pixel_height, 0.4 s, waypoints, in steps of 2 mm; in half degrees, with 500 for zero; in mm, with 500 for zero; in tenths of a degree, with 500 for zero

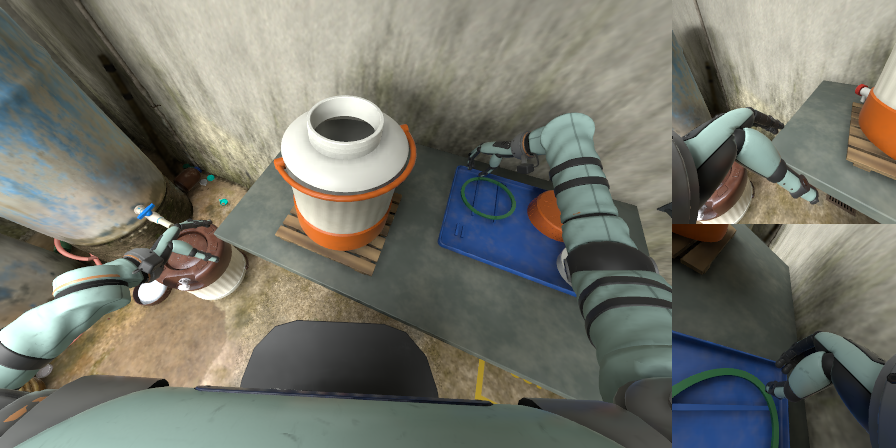R 409 492 463, 1 100 0, -58 1 81, 22, tips 13 22 105, 17 56 105, 4 57 105. L -289 459 222, 63 72 30, 43 0 -90, 81, tips 13 11 103, 18 -88 104, 3 -90 105. Base. Camera 1339, -1 87 50, 100 1 0

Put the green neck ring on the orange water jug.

R467180399501499501501t500500500i500500500m500500500 L210239439t500499499i500498500m500500500
